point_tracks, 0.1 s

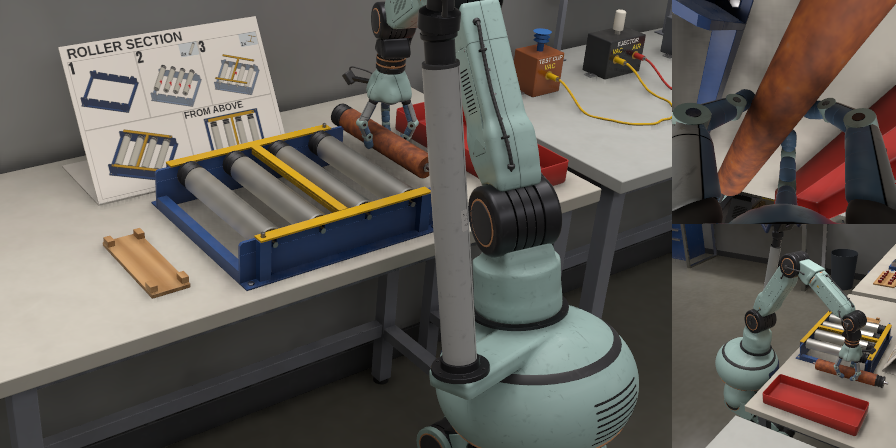R 103 -177 2192, -4 88 48, 82 -24 51, 47, tips 0 -41 146, 20 18 144, -19 18 144. Base. Camera 953, 4 -88 -48
0: (388.6, 82.2, 2.134)
1: (371.7, 140.3, 2.175)
2: (398.0, 133.7, 2.209)
3: (0.000, -0.041, 0.146)
4: (0.020, 0.018, 0.144)
5: (-0.019, 0.018, 0.144)
base: (0.000, 0.000, 0.000)

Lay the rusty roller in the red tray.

0: (388.9, 80.4, 2.132)
1: (374.9, 137.9, 2.176)
2: (395.3, 132.8, 2.203)
3: (0.000, -0.020, 0.140)
4: (0.011, 0.006, 0.138)
5: (-0.010, 0.006, 0.138)
